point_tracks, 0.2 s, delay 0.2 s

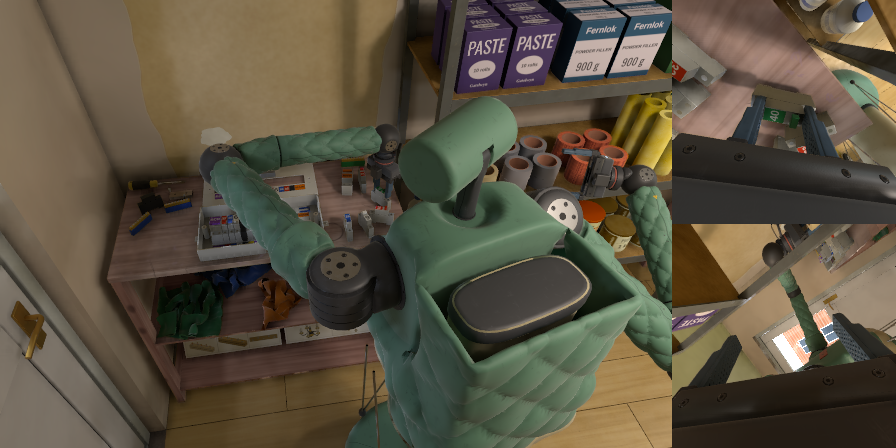R 633 -145 1352, -99 -12 7, -8 92 39, 110. L 155 -113 1609, 2 71 71, 64 53 -55, 44. Base. Camera 1139, -2 -71 -71
0: (604.4, 176.1, 1.343)
1: (566.6, 148.9, 1.326)
2: (554.4, 193.2, 1.377)
10: (383.2, 160.6, 1.524)
11: (388.1, 194.0, 1.591)
12: (374.8, 184.6, 1.626)
base: (0.000, 0.000, 0.000)

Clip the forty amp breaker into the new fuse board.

0: (604.8, 176.2, 1.342)
1: (566.9, 149.0, 1.325)
2: (554.7, 193.4, 1.376)
10: (376.7, 143.2, 1.467)
11: (380.5, 177.8, 1.537)
12: (369.8, 169.9, 1.567)
